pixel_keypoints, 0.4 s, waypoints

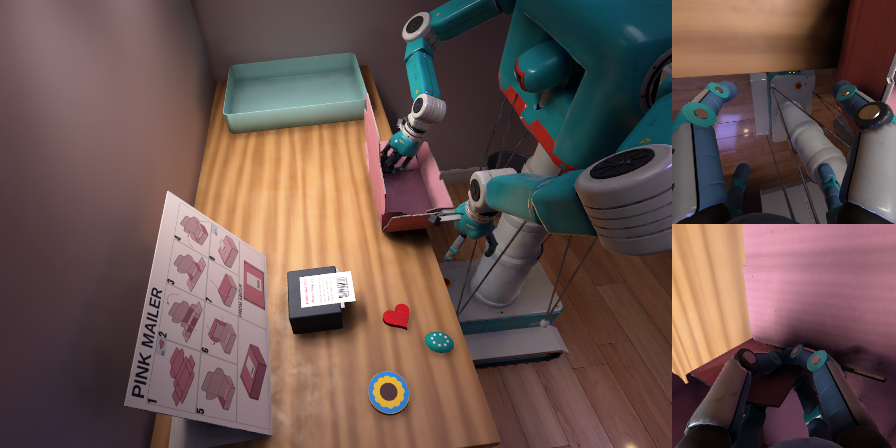R 156 -168 1170, -42 63 65, 71 68 -20, 1, tips 0 -6 122, 6 0 123, 0 8 123, -7 0 123. L 291 29 891, 3 44 90, -78 -55 30, 113, tips 0 63 123, 63 0 123, 0 -63 123, -63 0 123. Base. Camera 795, -6 -66 -75

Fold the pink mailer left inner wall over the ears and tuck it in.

R571371503549415502552419504t500529475i461500456m500462458r540500456 L641447540595459526641516540t500500500i500500500m500500500r500500500 B500500500
